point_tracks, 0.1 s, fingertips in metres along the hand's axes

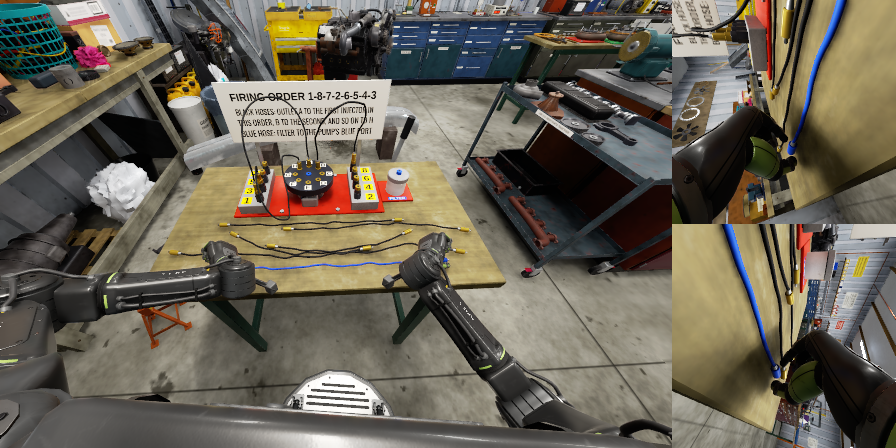R 308 98 644, 76 38 52, -4 -77 63, 14, tips 15 26 124, 15 67 125, 6 44 74, -10 41 66, -21 39 60. L -345 121 623, -77 43 47, 5 78 -63, 14, tips 15 -26 124, 15 -67 125, 6 -43 74, -10 -40 66, -22 -39 60. Base. Head 3 49. Camera 570, 0 -65 -76
0: (418.6, 242.9, 0.581)
1: (444.4, 262.2, 0.633)
2: (440.3, 251.8, 0.655)
3 thumb: (0.015, 0.026, 0.124)
4 index: (0.015, 0.067, 0.125)
5 middle: (0.006, 0.044, 0.074)
6 ring: (-0.010, 0.041, 0.066)
7 little: (-0.021, 0.039, 0.060)
10: (235.1, 250.2, 0.566)
11: (209.1, 272.0, 0.612)
12: (212.8, 261.0, 0.634)
13 thumb: (0.015, -0.026, 0.124)
14 index: (0.015, -0.067, 0.125)
15 middle: (0.006, -0.043, 0.074)
16 ring: (-0.010, -0.040, 0.066)
17 little: (-0.022, -0.039, 0.060)
base: (0.000, 0.000, 0.000)
head: (0.056, 0.861)

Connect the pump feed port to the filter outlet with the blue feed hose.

0: (418.1, 244.1, 0.586)
1: (443.8, 263.1, 0.637)
2: (439.7, 252.7, 0.659)
6 ring: (-0.010, 0.041, 0.065)
10: (235.8, 251.6, 0.570)
11: (209.9, 273.0, 0.616)
12: (213.7, 262.0, 0.638)
14 index: (0.015, -0.066, 0.125)
17 little: (-0.021, -0.039, 0.060)
head: (0.053, 0.861)
